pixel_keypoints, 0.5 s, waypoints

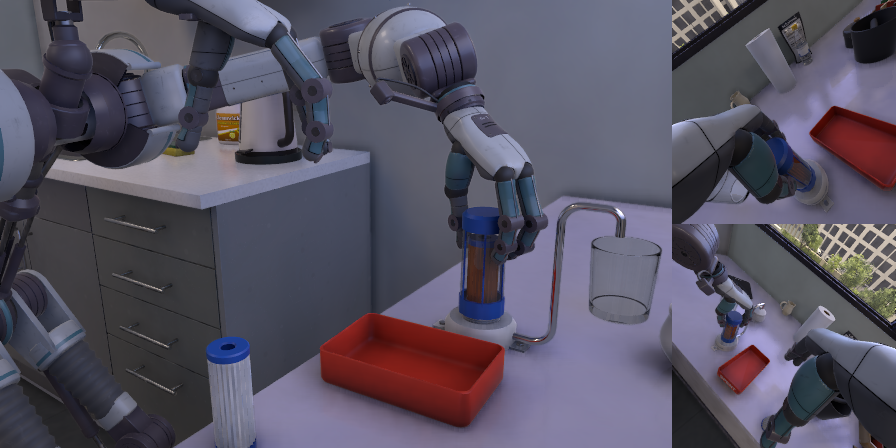R -84 -86 580, 2 96 28, 94 7 -33, 119, tips 21 -14 152, 30 130 154, 6 130 155. L 189 22 747, 1 96 27, -57 -21 79, 44, tips 20 -24 153, 31 -90 154, 6 -88 154. Camera 367, -2 -96 -28

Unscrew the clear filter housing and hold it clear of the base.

R405175498353366499478370498 L651383498626524467666524530t505464490i499525494m501515496
